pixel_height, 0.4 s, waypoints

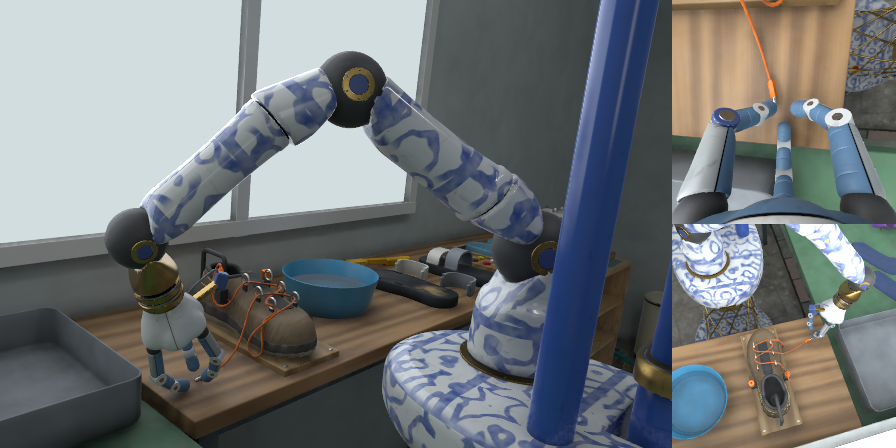R -174 404 778, 21 89 40, 35 31 -88, 21, tips 0 -18 147, 15 9 146, -18 10 147. Base. Camera 431, 2 20 98, 100 -9 0

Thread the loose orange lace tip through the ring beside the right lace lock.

R203363027501562530499t500501500i500500500m501499500 B500500500
